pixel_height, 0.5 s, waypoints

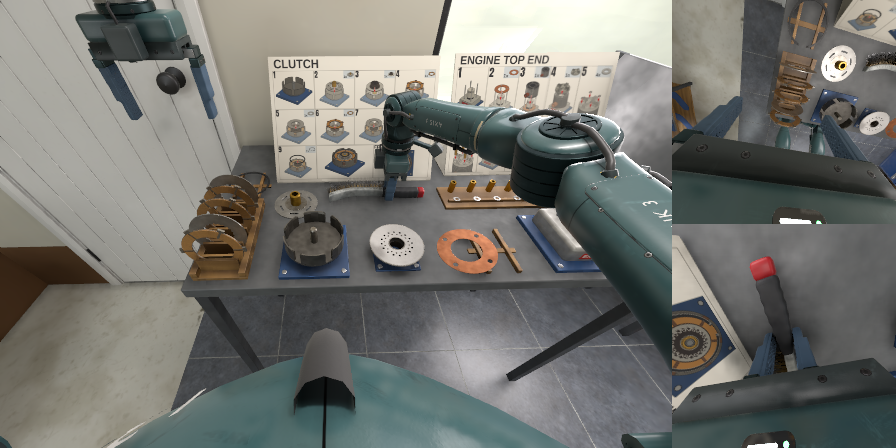R 134 422 528, 0 100 0, -4 0 -100, 25. L -258 169 417, 0 100 0, 100 0 3, 110. Base. Camera 435, 0 72 70, 100 0 0

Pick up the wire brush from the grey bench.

R388188022500500500475 L171109266 B500500500
